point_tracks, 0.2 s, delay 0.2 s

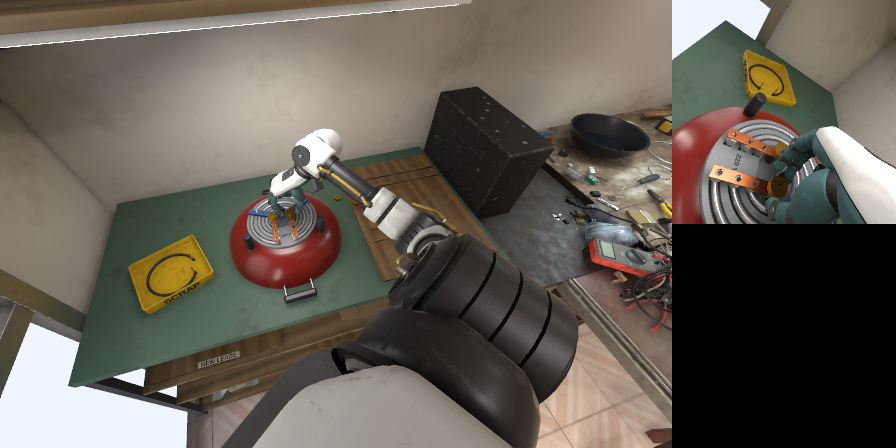R -130 -40 782, 1 63 78, -100 4 -2, 28, tips 16 26 124, 24 69 126, 6 68 126, -10 40 65, -22 39 60. Base. Head -51 51. Camera 732, 0 -63 -78
0: (281.7, 176.5, 0.689)
1: (297.0, 208.5, 0.783)
2: (279.9, 209.2, 0.782)
3: (0.016, 0.026, 0.124)
4: (0.024, 0.069, 0.126)
5: (0.006, 0.068, 0.126)
6: (-0.010, 0.040, 0.065)
7: (-0.022, 0.039, 0.060)
base: (0.000, 0.000, 0.000)
head: (-0.890, 0.888)

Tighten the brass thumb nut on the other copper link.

0: (281.7, 177.6, 0.693)
1: (294.9, 205.1, 0.797)
2: (281.8, 214.3, 0.776)
